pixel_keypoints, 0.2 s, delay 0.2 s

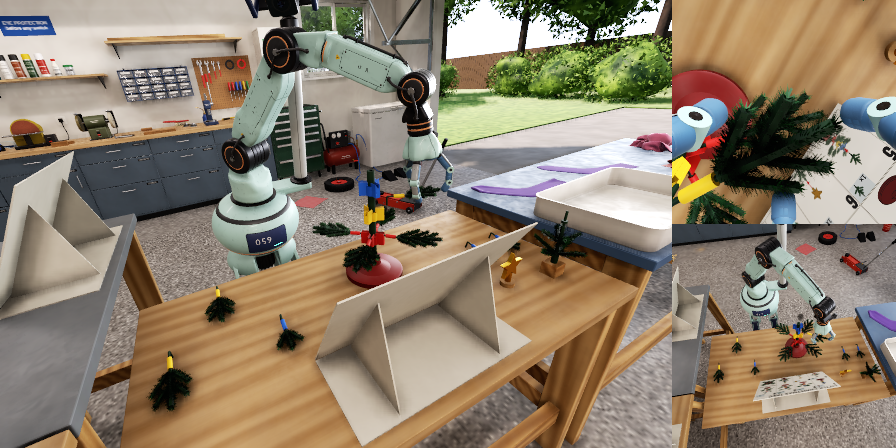R 235 -89 798, 21 87 45, 43 33 -84, 79, tips 0 -48 146, 41 24 146, -41 24 146. Base. Camera 537, -8 -90 -43

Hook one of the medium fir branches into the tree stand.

R582381501576443493597454509t500507499i490494499m509494499 B500500500
